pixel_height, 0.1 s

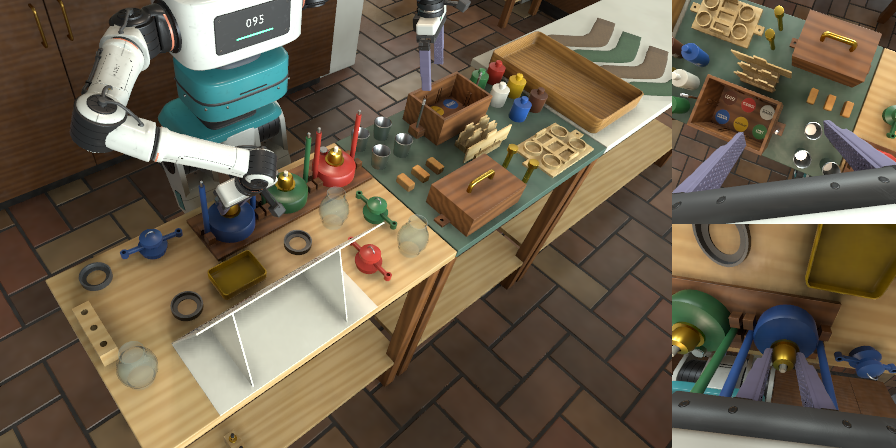R -154 980 875, -31 87 38, -77 0 -64, 38. L 348 830 1272, 24 97 -9, -36 0 -93, 128. Base. Camera 1059, 8 76 65, 100 -10 0

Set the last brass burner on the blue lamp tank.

R230204077500500500514 L432071229 B500500500
